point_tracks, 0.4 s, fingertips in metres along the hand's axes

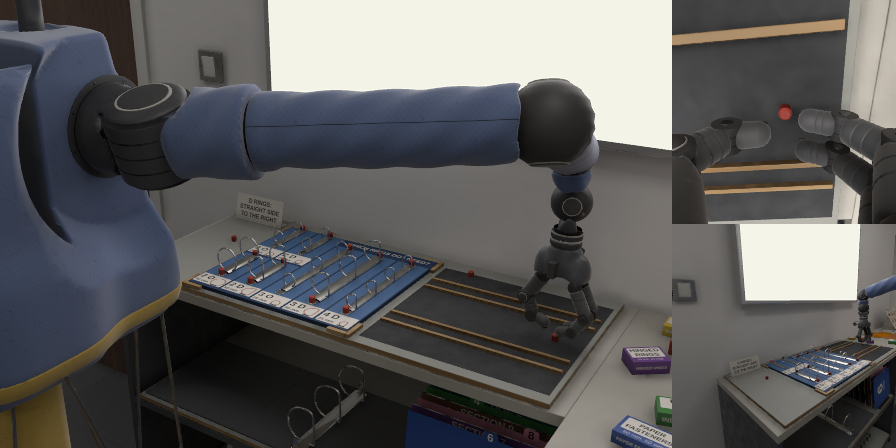R 429 208 1589, -4 95 32, 74 24 -63, 22, tips 0 -23 159, 15 22 160, -15 21 160. Base. Camera 1599, -1 -93 -36
0: (560.7, 271.9, 1.551)
1: (543.0, 325.0, 1.602)
2: (562.5, 331.9, 1.576)
3 thumb: (0.000, -0.023, 0.159)
4 index: (0.015, 0.022, 0.160)
5 middle: (-0.015, 0.021, 0.160)
base: (0.000, 0.000, 0.000)

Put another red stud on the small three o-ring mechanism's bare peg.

0: (560.9, 272.4, 1.551)
1: (543.6, 325.5, 1.603)
2: (563.2, 332.4, 1.576)
4 index: (0.015, 0.021, 0.160)
